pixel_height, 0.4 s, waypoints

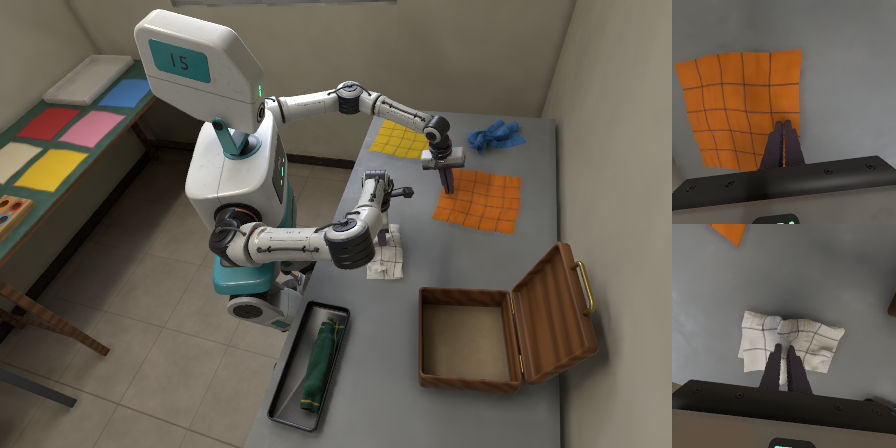R -4 1004 727, 0 100 0, -2 0 -100, 11. L 238 1032 935, 21 98 -6, -94 21 26, 4. Base. Camera 1052, -11 77 62, 99 15 0

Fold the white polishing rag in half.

R381232084500500500495 L446189014500500500503 B500500500
